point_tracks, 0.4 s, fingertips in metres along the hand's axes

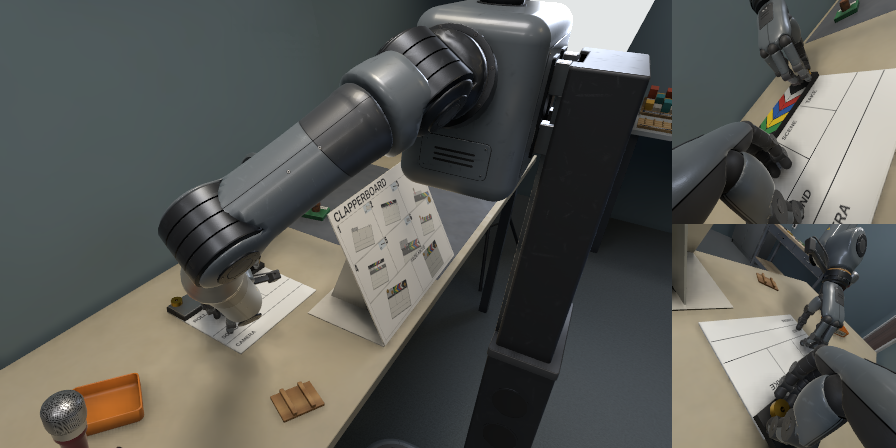R -201 85 1217, -4 87 48, -16 47 -87, 20, tips 17 28 124, 25 65 125, 6 64 125, -13 40 67. L -233 201 1040, -4 87 48, 48 44 -76, 38, tips 17 -20 124, 26 -74 124, 6 -74 124, -13 -40 66. Base. Camera 711, 4 -87 -49
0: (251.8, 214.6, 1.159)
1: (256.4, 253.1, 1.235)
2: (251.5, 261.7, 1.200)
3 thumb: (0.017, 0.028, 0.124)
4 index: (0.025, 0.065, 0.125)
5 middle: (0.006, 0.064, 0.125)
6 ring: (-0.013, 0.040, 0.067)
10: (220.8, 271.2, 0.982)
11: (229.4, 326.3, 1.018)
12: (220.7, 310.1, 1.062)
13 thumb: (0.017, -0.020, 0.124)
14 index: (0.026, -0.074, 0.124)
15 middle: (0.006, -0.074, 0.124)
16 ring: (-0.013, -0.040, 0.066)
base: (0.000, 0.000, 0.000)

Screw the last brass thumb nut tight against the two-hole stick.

0: (251.1, 215.3, 1.160)
1: (258.1, 254.6, 1.233)
2: (248.5, 261.8, 1.203)
3 thumb: (0.017, 0.027, 0.124)
4 index: (0.025, 0.059, 0.125)
5 middle: (0.006, 0.062, 0.125)
6 ring: (-0.013, 0.041, 0.066)
10: (221.1, 275.0, 0.984)
11: (228.5, 327.9, 1.025)
12: (222.1, 315.9, 1.058)
13 thumb: (0.017, -0.023, 0.123)
14 index: (0.026, -0.072, 0.124)
15 middle: (0.006, -0.073, 0.124)
